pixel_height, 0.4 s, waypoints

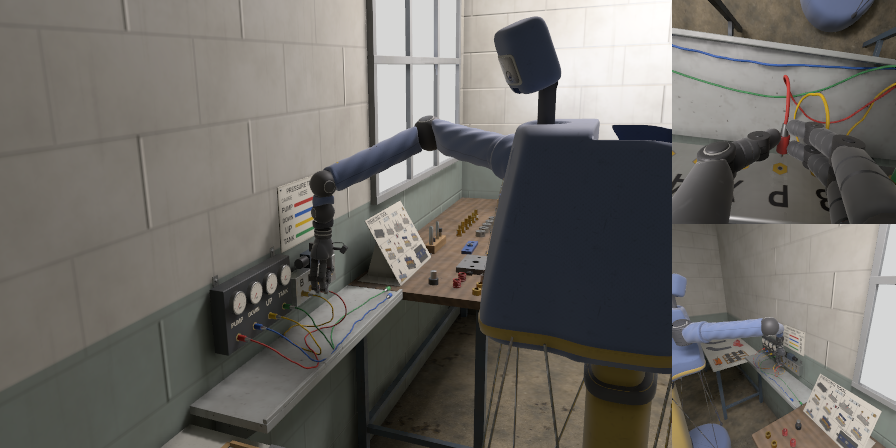R -69 699 1957, -4 100 2, -37 0 -93, 7, tips 0 -16 176, 15 13 178, -15 15 178. Base. Camera 841, -1 24 97, 100 4 0

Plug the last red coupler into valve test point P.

R320286141500500500493t500533482i500475488m500473487 B500500500
